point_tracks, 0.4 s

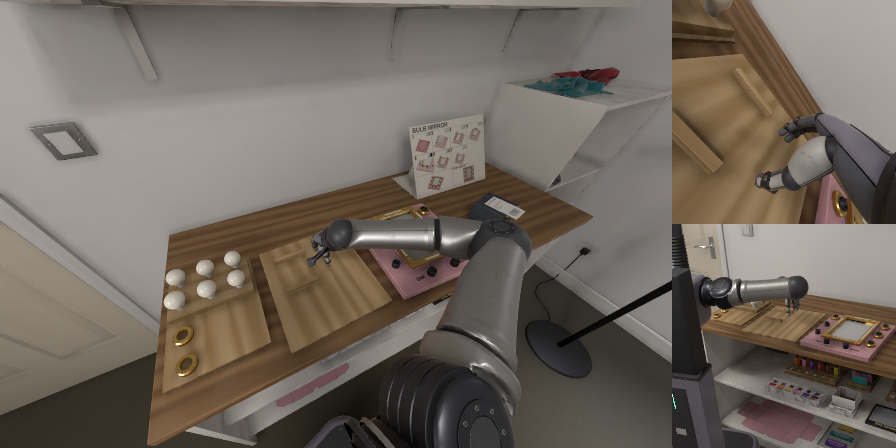R -42 96 694, 1 72 69, -49 -60 63, 58, tips 13 4 105, 20 75 106, 5 75 106, -8 33 55. Base. Head -40 43. Camera 600, 0 -73 -68
0: (318.9, 226.5, 0.610)
1: (327.3, 263.0, 0.669)
2: (315.9, 245.7, 0.718)
3: (0.013, 0.004, 0.105)
4: (0.020, 0.075, 0.106)
5: (0.005, 0.075, 0.106)
6: (-0.008, 0.033, 0.055)
base: (0.000, 0.000, 0.000)
head: (-0.700, 0.749)

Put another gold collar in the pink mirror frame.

0: (281.9, 250.1, 0.550)
1: (295.3, 287.8, 0.609)
2: (283.5, 267.8, 0.657)
